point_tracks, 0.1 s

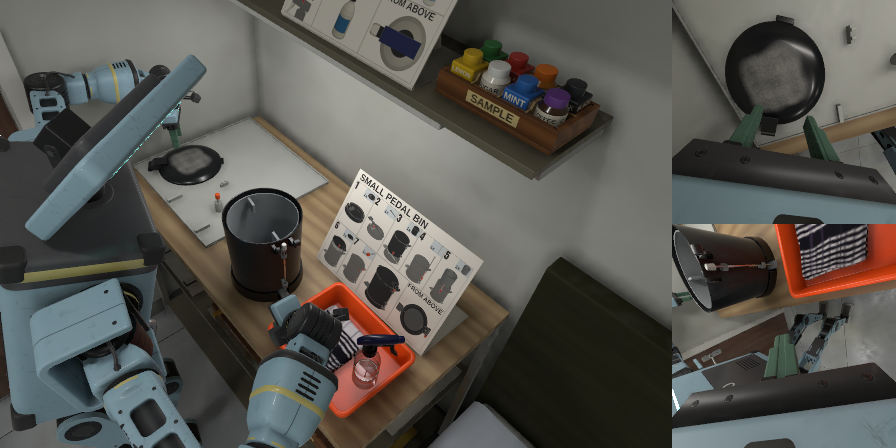R -114 206 1026, -38 14 91, 44 90 4, 0. L -516 -279 1634, -2 71 71, 14 70 -70, 58. Base. Camera 1137, 5 -70 -72
0: (297.3, 326.3, 0.916)
1: (276.8, 319.4, 1.025)
2: (281.1, 328.1, 1.026)
10: (168.2, 105.2, 1.549)
11: (175.2, 144.4, 1.607)
12: (177.1, 130.4, 1.661)
base: (0.000, 0.000, 0.000)

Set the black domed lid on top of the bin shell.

0: (297.3, 326.3, 0.916)
1: (276.7, 319.4, 1.026)
2: (281.1, 328.1, 1.026)
10: (166.5, 104.2, 1.566)
11: (173.7, 143.0, 1.625)
12: (174.7, 129.1, 1.679)
